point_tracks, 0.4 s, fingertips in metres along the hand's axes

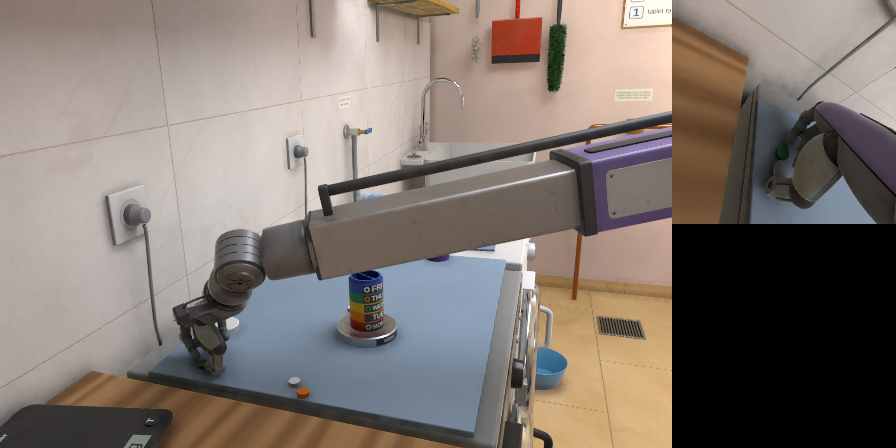R -205 224 851, 5 96 28, -68 -18 71, 9, tips 17 28 104, 18 67 105, 6 36 87, -9 31 78, -19 32 71. Base. Camera 1307, -4 -96 -28
0: (195.0, 295.6, 0.817)
1: (208.8, 369.3, 0.840)
2: (199.5, 362.6, 0.861)
3 thumb: (0.017, 0.028, 0.104)
4 index: (0.018, 0.067, 0.105)
5 middle: (0.006, 0.036, 0.087)
6 ring: (-0.009, 0.031, 0.078)
7 little: (-0.019, 0.032, 0.071)
base: (0.000, 0.000, 0.000)

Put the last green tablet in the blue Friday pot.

0: (195.5, 298.5, 0.817)
1: (208.6, 371.4, 0.843)
2: (200.5, 365.4, 0.860)
3 thumb: (0.017, 0.031, 0.104)
4 index: (0.018, 0.064, 0.105)
5 middle: (0.006, 0.036, 0.086)
7 little: (-0.018, 0.032, 0.071)
